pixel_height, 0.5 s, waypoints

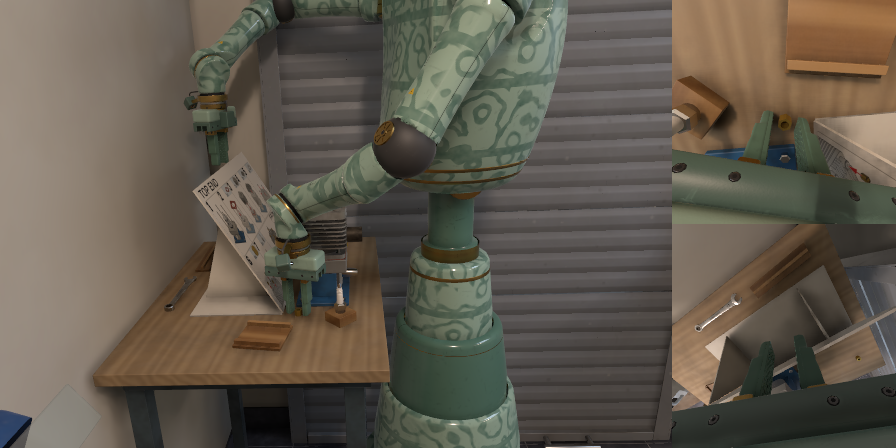R -291 214 1218, 0 100 0, 38 0 92, 24. L -96 469 920, 1 100 1, -93 0 36, 25. Base. Camera 485, -1 31 95, 100 4 0

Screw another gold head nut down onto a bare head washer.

R219158271 L298307015500500500484
